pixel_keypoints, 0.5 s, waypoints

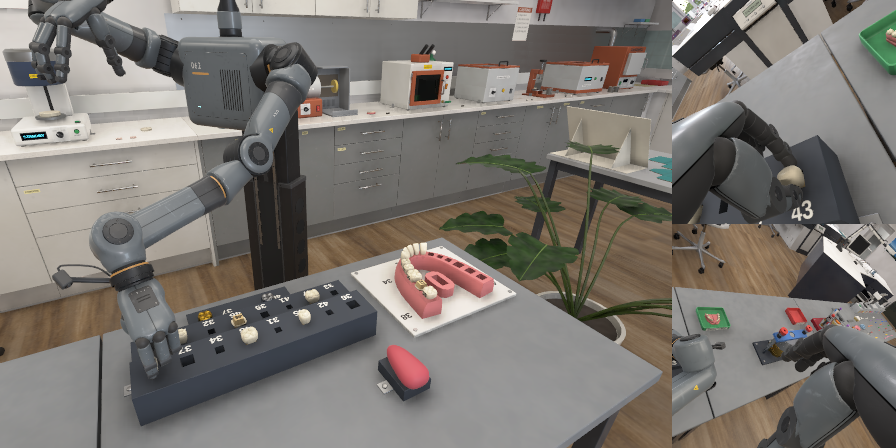R -438 -271 678, -1 90 44, -42 40 -82, 96, tips 17 -13 122, 29 106 123, 6 107 125, -18 107 121. L -305 234 638, 0 90 45, -68 -33 65, 6, tips 16 -29 124, 25 -61 125, 6 -44 73, -13 -40 66. Base. Camera 571, 1 -90 -44

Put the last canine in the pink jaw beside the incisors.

R234155500 L298598479313683477317692484t502495499i500505499m500500494r500499495 B501500499
